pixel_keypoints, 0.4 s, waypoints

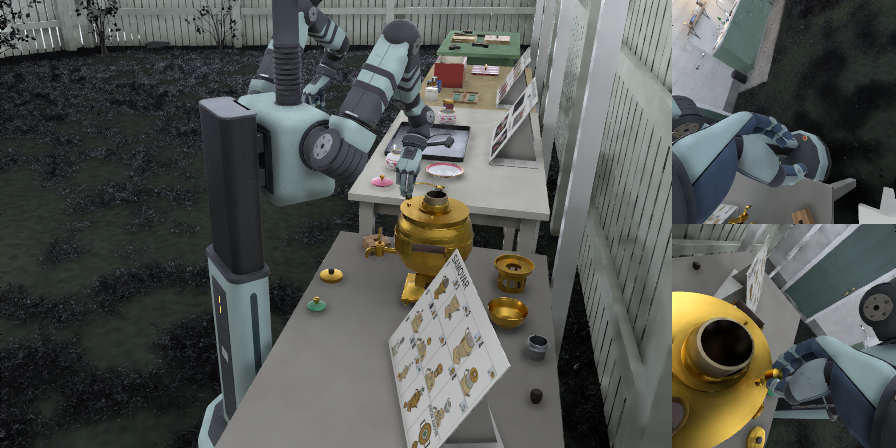R 191 -83 1582, -4 91 42, -41 37 -83, 10, tips 13 28 104, 20 52 105, 5 50 105, -8 36 47. L -70 -378 1997, 12 86 49, 84 -35 42, 35, tips 13 -15 104, 20 -63 105, 6 -63 106, -8 -33 55. Base. Camera 1611, 0 -90 -44

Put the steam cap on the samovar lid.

R575388502573451499570454505t501512497i499492498m500495498r500500500 L472276500483326499472332501t500500500i500500500m500500500r500500499 B500500500
